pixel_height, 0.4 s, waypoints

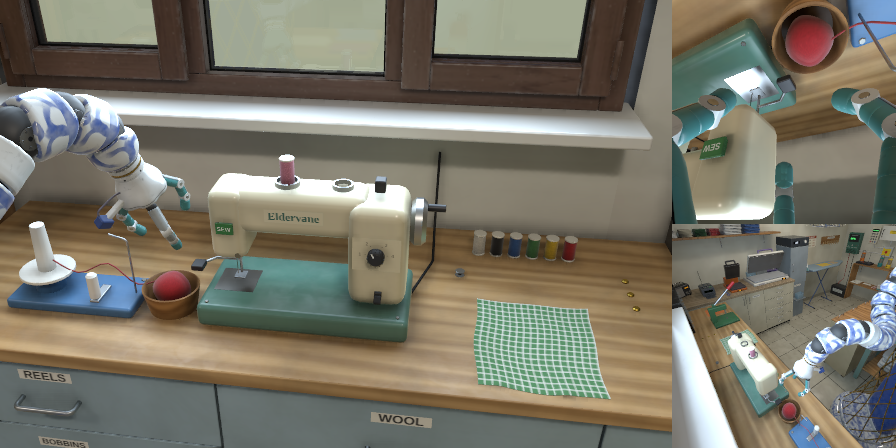R -317 585 1066, 23 90 36, -47 -22 85, 88, tips 0 -52 147, 45 26 147, -45 26 146. Camera 796, 0 48 88, 100 1 0

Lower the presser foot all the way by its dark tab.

R149215247499501499501t500500500i500500500m499501500
